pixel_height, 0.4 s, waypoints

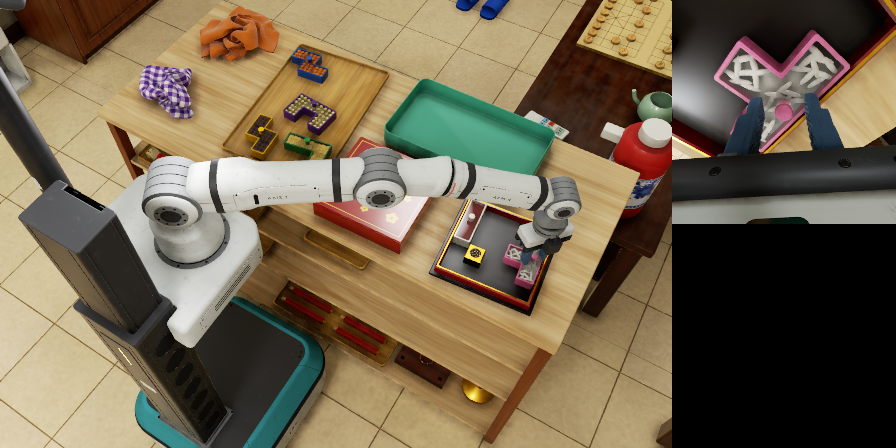R 427 1264 752, 0 100 -1, 95 0 31, 36. Base. Camera 1314, -2 83 56, 100 2 0

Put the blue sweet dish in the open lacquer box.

R526238083 B500500500
